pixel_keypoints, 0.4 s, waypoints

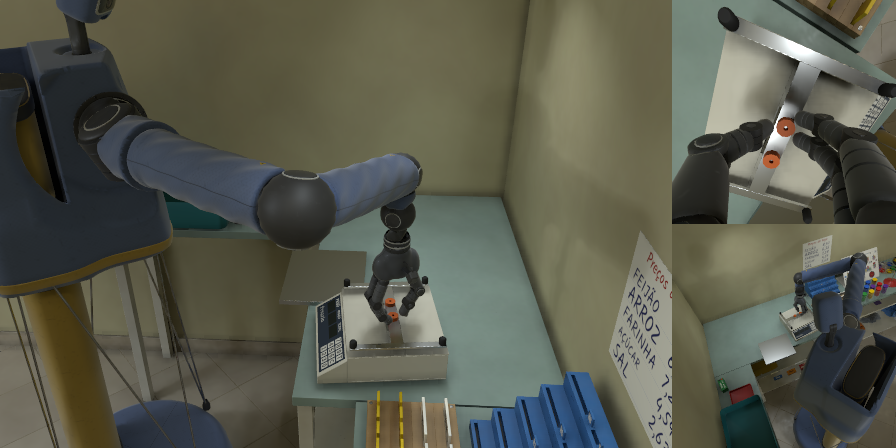R 139 206 1500, 2 87 49, -94 18 -29, 25, tips 0 -25 177, 15 23 178, -15 23 178. Base. Camera 1048, -1 -87 -49

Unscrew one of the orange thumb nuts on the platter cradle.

R559565499565631491549625509t500501500i500500500m500500500 B500500500
